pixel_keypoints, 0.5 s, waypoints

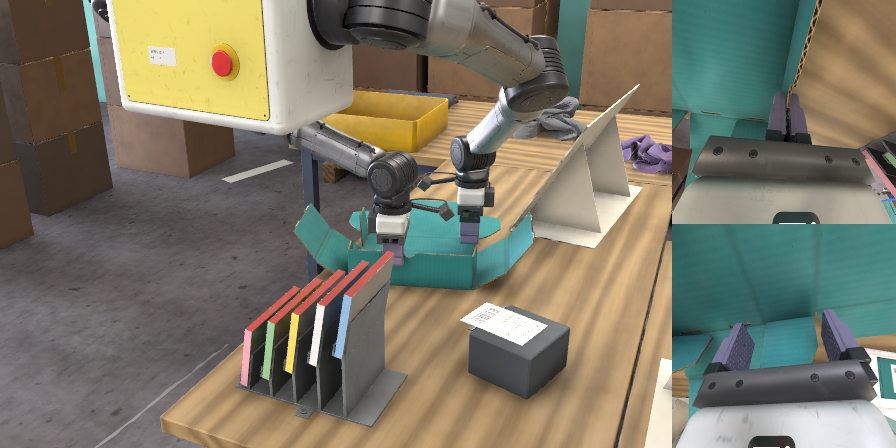R 286 11 1584, 3 92 39, 19 -39 90, 85. L 112 66 1434, 4 91 41, -20 40 -89, 3. Base. Camera 1535, -3 -92 -40

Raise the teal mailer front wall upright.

R640428496637522497638493497 L556465500555555498557545502 B500500500
